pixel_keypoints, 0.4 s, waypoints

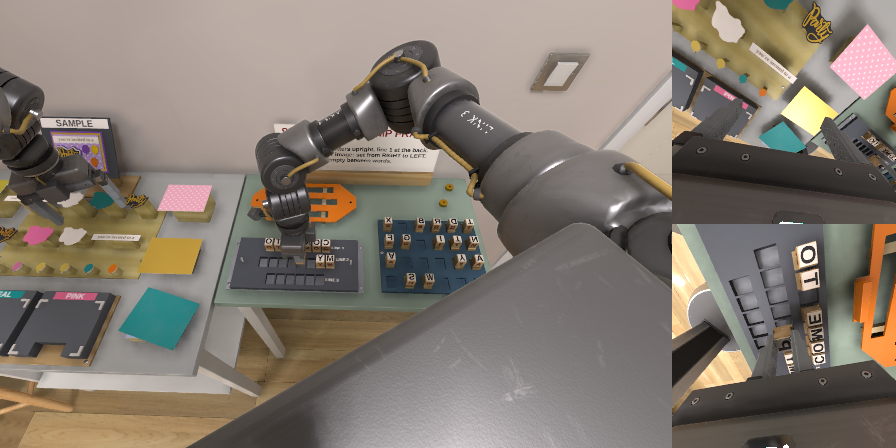R -88 70 741, 0 57 82, 3 -82 57, 20. L -517 -30 642, 0 56 83, 92 -32 22, 110. Base. Head -28 55. Camera 717, 0 -57 -82

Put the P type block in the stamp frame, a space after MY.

R458509532463553536464543520 L210416500 B500500500
